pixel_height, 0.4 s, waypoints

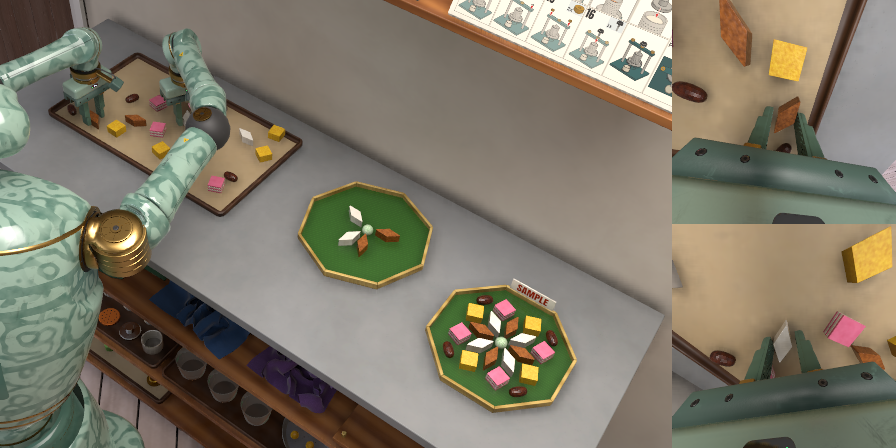R -264 1351 1539, 0 100 -1, -86 -1 -51, 31. L -490 1352 1527, -1 100 -1, -62 -1 -79, 31. Base. Camera 1377, 6 74 67, 100 -8 0

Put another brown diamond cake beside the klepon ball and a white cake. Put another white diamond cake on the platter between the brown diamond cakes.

R186117024500500500494 L092115024500500500494 B500500500
